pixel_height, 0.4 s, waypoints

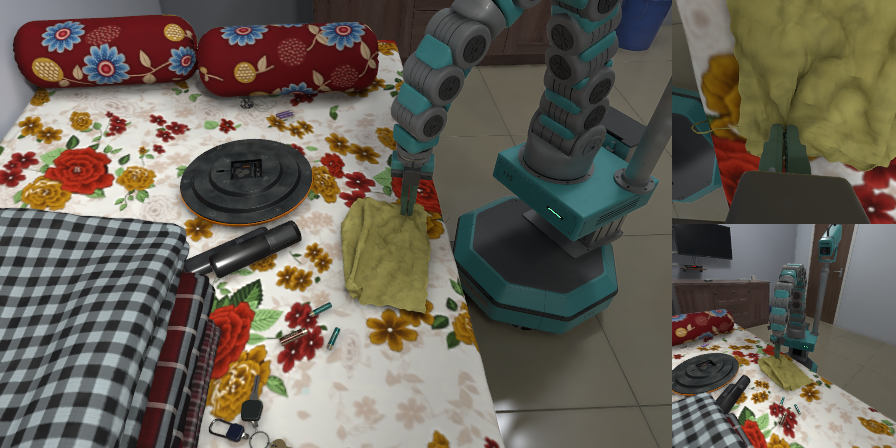R 145 757 811, 0 100 0, -99 0 14, 2. Camera 771, -1 70 71, 100 1 0

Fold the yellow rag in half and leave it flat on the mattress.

R405207017500500500498
